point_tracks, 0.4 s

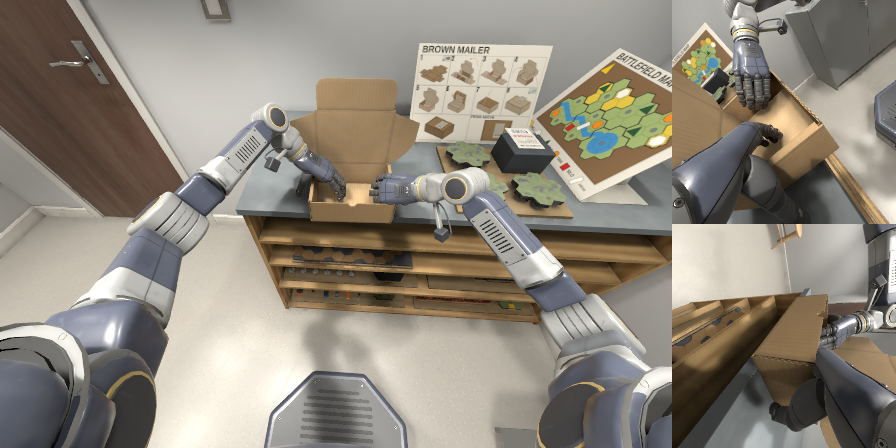R 149 -76 687, 5 -8 100, -100 1 5, 34, tips 15 22 124, 21 71 125, 4 71 125, -13 72 122, -28 74 109. L -46 -81 700, -3 62 79, -99 -10 5, 96, tips 15 15 122, 21 -109 123, 7 -108 124, -13 -110 120, -28 -108 100. Base. Head 3 51. Camera 1366, 0 -62 -78
0: (396.0, 194.9, 0.567)
1: (397.2, 196.2, 0.685)
2: (378.0, 196.4, 0.688)
3: (0.015, 0.022, 0.124)
4: (0.021, 0.071, 0.125)
5: (0.004, 0.071, 0.125)
6: (-0.013, 0.072, 0.122)
7: (-0.028, 0.074, 0.109)
10: (317.8, 161.0, 0.606)
11: (299.1, 193.0, 0.703)
12: (339.0, 196.9, 0.698)
13: (0.015, 0.015, 0.122)
14: (0.021, -0.109, 0.123)
15: (0.007, -0.108, 0.124)
16: (-0.013, -0.110, 0.120)
17: (-0.028, -0.108, 0.100)
base: (0.000, 0.000, 0.000)
head: (0.060, 0.898)

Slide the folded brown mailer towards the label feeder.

0: (396.8, 197.3, 0.572)
1: (397.7, 196.8, 0.690)
2: (378.6, 197.2, 0.692)
3: (0.015, 0.022, 0.125)
6: (-0.012, 0.072, 0.122)
10: (320.3, 157.4, 0.618)
11: (300.4, 190.1, 0.711)
12: (339.9, 192.7, 0.713)
13: (0.015, 0.015, 0.121)
15: (0.003, -0.106, 0.125)
16: (-0.013, -0.109, 0.120)
